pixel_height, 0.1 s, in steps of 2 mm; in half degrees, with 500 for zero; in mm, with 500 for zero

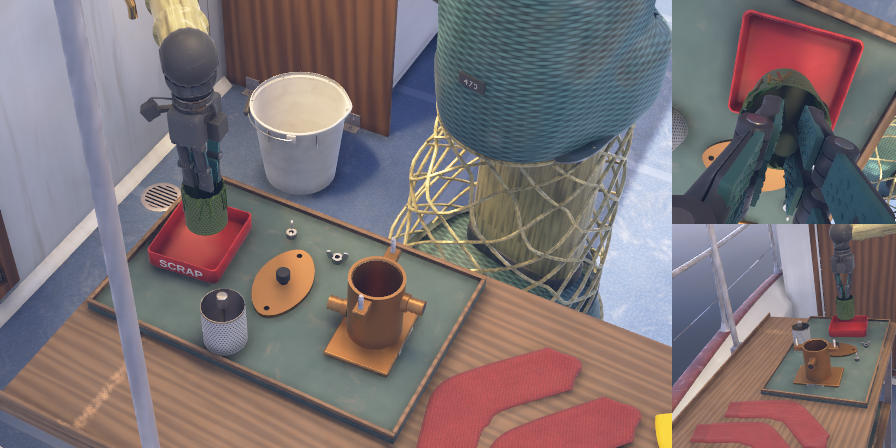R -201 1226 1325, 1 100 -1, 41 0 91, 14. Camera 2259, 1 71 70, 100 -1 0

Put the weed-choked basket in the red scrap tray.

R192178507500500500486
